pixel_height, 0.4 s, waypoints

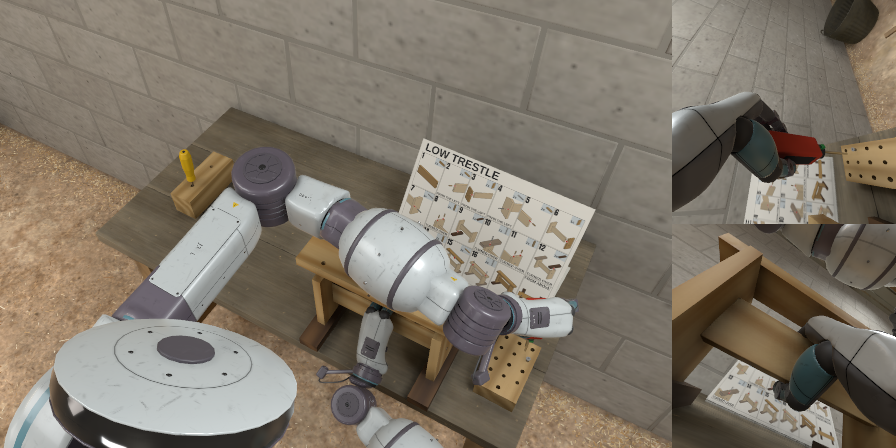R 80 1121 715, 46 20 86, 10 -98 17, 23, tips 22 30 149, 31 80 151, 6 66 151. L 337 966 573, 18 77 61, -98 16 9, 35, tips 21 -26 153, 30 -82 154, 5 -82 154. Base. Camera 1222, -3 77 64, 100 4 0

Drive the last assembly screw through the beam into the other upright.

R392297100499500500484t503541486i499485497m500493498 L542313257495500506485t504470492i499516495m501509497 B500500500
